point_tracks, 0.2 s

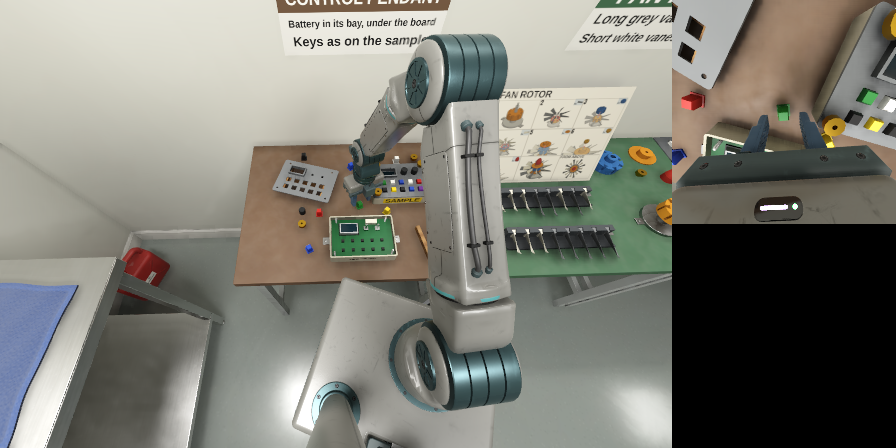R 80 -80 884, -1 47 88, 90 -37 21, 42. Base. Camera 785, 0 -47 -88
0: (363.3, 175.2, 0.778)
1: (351.2, 201.7, 0.877)
2: (368.1, 194.9, 0.890)
base: (0.000, 0.000, 0.000)

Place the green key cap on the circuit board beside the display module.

0: (362.6, 177.5, 0.787)
1: (352.3, 202.9, 0.888)
2: (366.3, 197.2, 0.898)
